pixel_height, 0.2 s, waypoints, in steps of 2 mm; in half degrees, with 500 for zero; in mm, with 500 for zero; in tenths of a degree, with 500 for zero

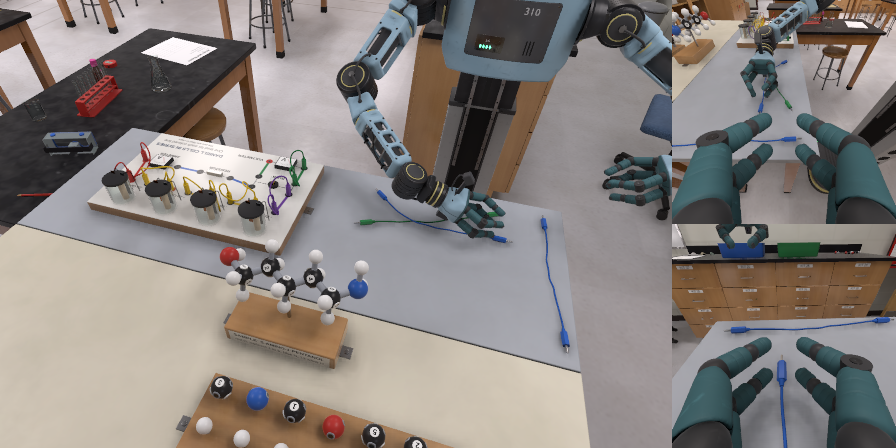R 379 679 696, 90 30 -31, -32 0 -95, 24, tips 19 -20 131, 19 20 131, -19 20 131, -19 -20 131. L 612 566 704, -85 47 25, 28 0 96, 24, tips 19 20 131, 19 -20 131, -19 -20 131, -19 20 131. Base. Camera 1585, 1 70 71, 100 -2 0

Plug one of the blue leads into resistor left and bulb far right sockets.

R493222452500500500498t500502500i500497500m500498500r500502500 L613183510500500500499t500500500i500500500m500499500r500500500
